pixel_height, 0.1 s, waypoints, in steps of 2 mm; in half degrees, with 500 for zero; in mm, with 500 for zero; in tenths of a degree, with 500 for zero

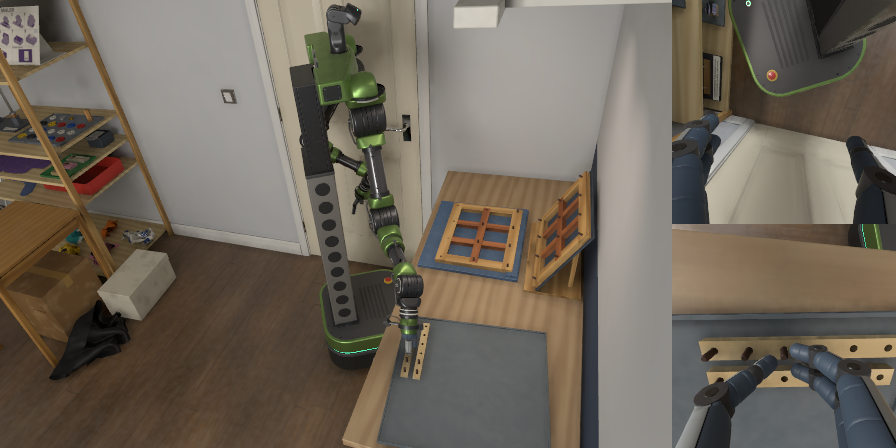R 70 1381 1095, 0 100 1, 21 -1 98, 13, tips 0 -15 146, 12 14 146, -12 14 147. L -40 1521 2087, 7 100 -2, -96 7 27, 126, tips 0 75 145, 12 -74 147, -12 -74 147. Base. Camera 2205, -8 60 80, 99 13 0

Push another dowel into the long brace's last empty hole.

R410347412499499501487t500508500i500493500m500493500 L366211342500500500500 B500501500
